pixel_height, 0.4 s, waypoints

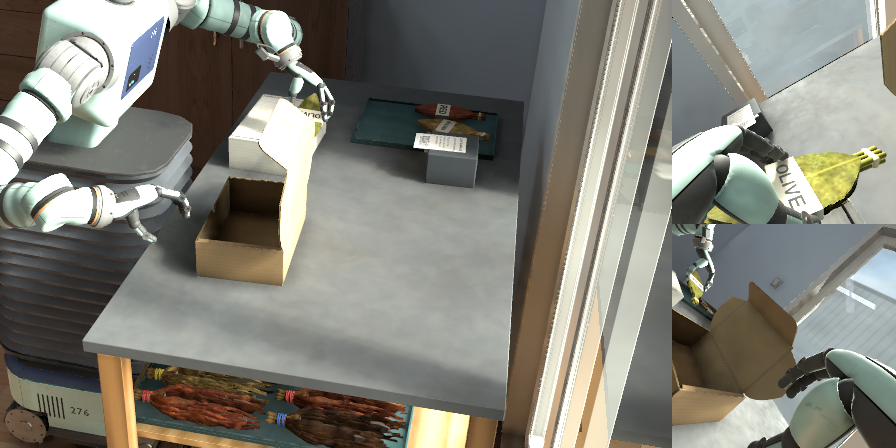R -244 804 1319, 50 82 27, 72 -57 40, 55, tips 12 5 105, 18 73 105, 3 73 105. L -25 844 1862, -4 95 -32, -99 0 13, 60, tips 13 -7 105, 17 -80 107, 4 -79 105. Base. Camera 982, 2 51 86, 100 -4 0

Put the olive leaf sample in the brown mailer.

R166223177t500500500i500500500m500500500 L273141133499502500485t500497500i500499500m500501500
